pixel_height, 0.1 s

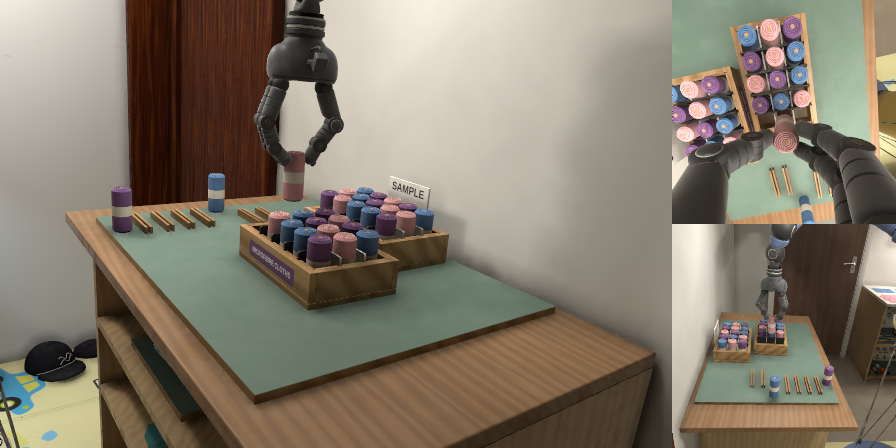R -52 148 910, -1 100 -1, -95 -2 -32, 24, tips 0 -24 176, 15 22 178, -15 23 178. Base. Camera 339, 2 28 96, 100 -8 0

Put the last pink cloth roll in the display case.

R297155187501498501485t500508497i500494498m500492498 B500500500
